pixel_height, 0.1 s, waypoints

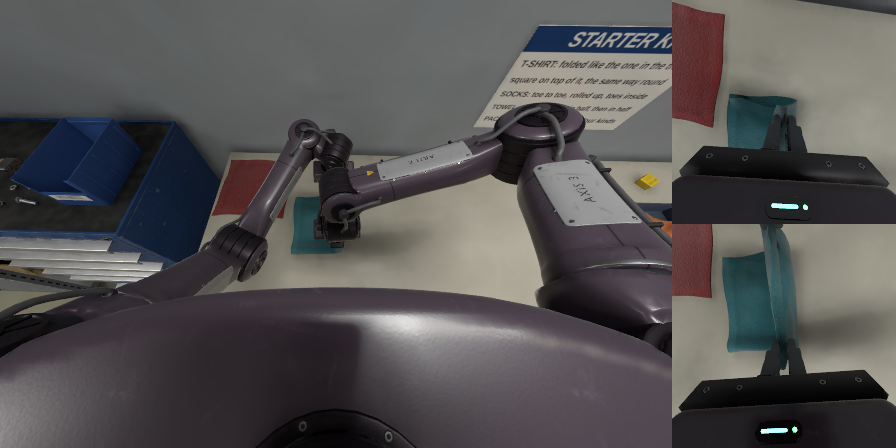R -6 589 268, -6 94 34, 100 5 4, 10. L -15 588 440, -6 96 27, 100 6 4, 9. Base. Head 0 63. Camera 713, 0 89 45, 100 0 0

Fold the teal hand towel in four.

R333232124500500500497 L330183125500501500497 B500518500 E501500
